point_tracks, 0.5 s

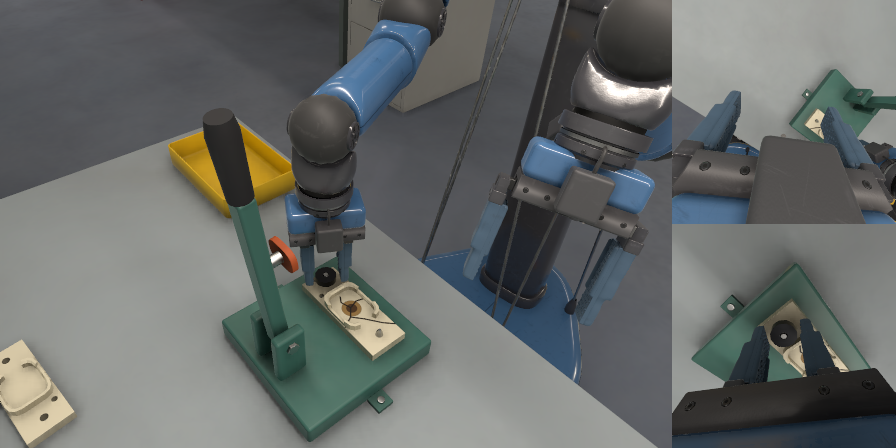R -14 64 718, 0 75 66, 99 -11 12, 37. L 174 54 469, -29 89 34, -91 -36 18, 94. Base. Camera 590, 1 -75 -66
0: (323.6, 201.7, 0.639)
1: (304.3, 272.0, 0.715)
2: (345.2, 267.2, 0.722)
10: (589.2, 158.4, 0.428)
11: (467.5, 259.6, 0.479)
12: (592.0, 308.5, 0.459)
base: (0.000, 0.000, 0.000)

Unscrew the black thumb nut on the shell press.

0: (323.4, 202.9, 0.639)
1: (312.1, 259.1, 0.735)
2: (337.8, 282.4, 0.702)
10: (589.0, 158.4, 0.428)
11: (467.4, 259.6, 0.479)
12: (591.8, 308.5, 0.459)
